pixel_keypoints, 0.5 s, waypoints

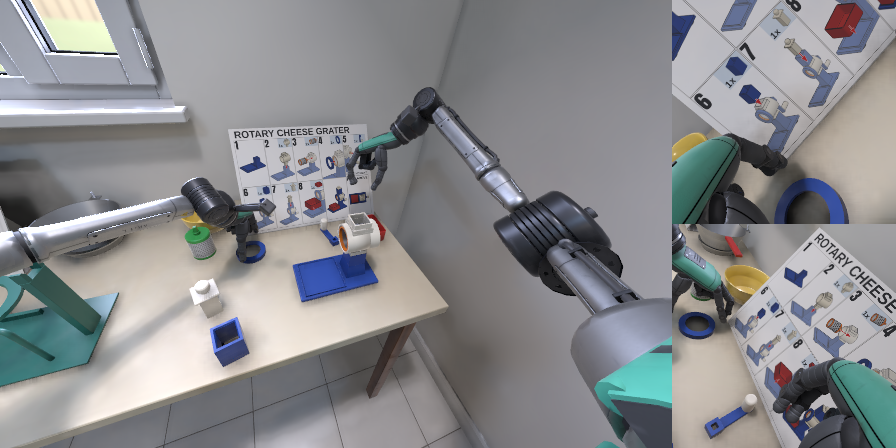R 73 -109 601, -16 88 44, -88 -33 35, 42, tips 15 18 125, 24 75 125, 6 75 125, -10 40 66, -21 40 59. L -233 47 605, -6 79 61, 6 62 -78, 96, tips 15 9 124, 24 -101 126, 7 -103 126, -10 -40 66, -21 -40 59. Base. Camera 470, 6 -78 -62

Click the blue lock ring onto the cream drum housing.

R520370474524445498503441466t500500500i500500500m500500500r500501500l500500500 L403468499406551494417504504t500500500i500499500m500500500r500500500l500500500 B500500500
